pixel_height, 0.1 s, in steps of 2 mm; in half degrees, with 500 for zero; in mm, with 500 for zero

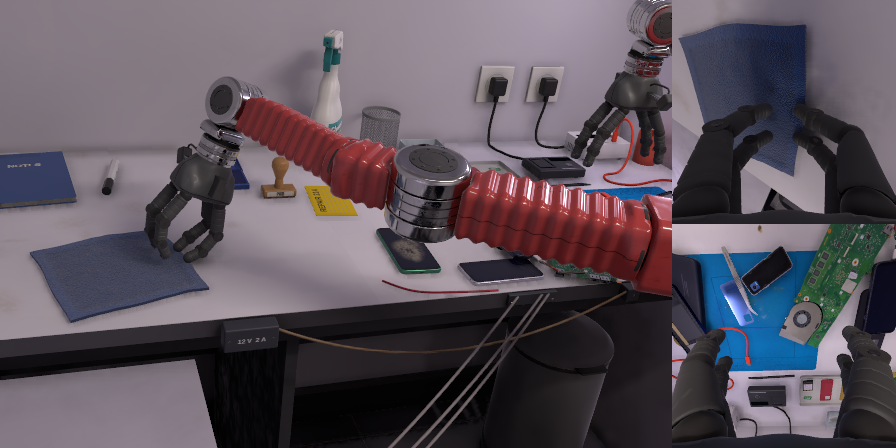R 548 451 1279, 0 100 0, -95 0 -31, 126, tips 18 -74 147, 18 74 147, -18 74 147, -18 -74 147. L -189 575 1026, -35 91 -22, 76 41 50, 23, tips 18 18 146, 18 -21 147, -18 -21 147, -18 19 146. Camera 1358, 4 45 89, 100 -10 0

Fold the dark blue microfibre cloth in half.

R617154453 L187247389507504488506t500505502i500500500m500500500r500504501
